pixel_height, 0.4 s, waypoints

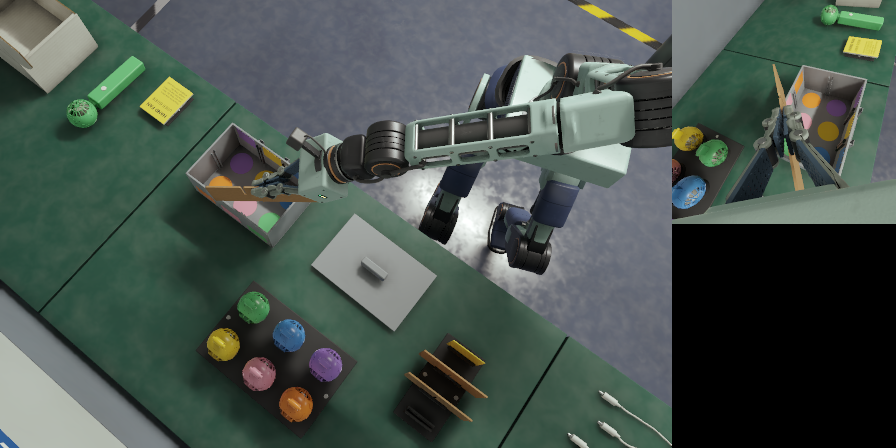R -134 897 367, -75 66 5, 3 -4 100, 2. Base. Camera 1083, 0 95 31, 100 0 0

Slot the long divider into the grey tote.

R246163184499558505498 B500500500
